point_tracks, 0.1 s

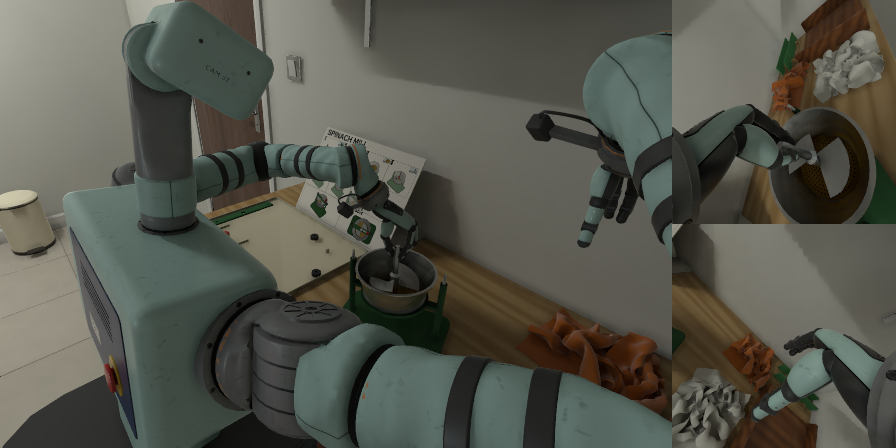R 322 2 468, -1 87 50, 75 -32 57, 81, tips 13 -10 103, 18 89 104, 3 89 105. L 124 58 773, 2 87 50, -99 -6 15, 3, tips 12 -29 105, 17 -46 106, 4 -44 104. Base. Camera 629, 0 -87 -50
0: (638.9, 126.4, 0.409)
1: (583.9, 238.6, 0.440)
2: (613.9, 211.8, 0.497)
3: (0.013, -0.010, 0.103)
4: (0.018, 0.089, 0.104)
5: (0.003, 0.089, 0.105)
10: (400.5, 198.2, 0.713)
11: (390.8, 251.4, 0.775)
12: (402.6, 252.3, 0.772)
13: (0.012, -0.029, 0.105)
14: (0.017, -0.046, 0.106)
15: (0.004, -0.044, 0.104)
base: (0.000, 0.000, 0.000)

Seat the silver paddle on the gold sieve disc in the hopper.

0: (638.8, 126.4, 0.409)
1: (583.9, 238.6, 0.440)
2: (613.8, 211.8, 0.497)
10: (400.9, 199.1, 0.714)
11: (391.9, 252.1, 0.776)
12: (402.0, 252.9, 0.773)
13: (0.015, -0.045, 0.099)
14: (0.016, -0.033, 0.100)
15: (0.004, -0.040, 0.101)
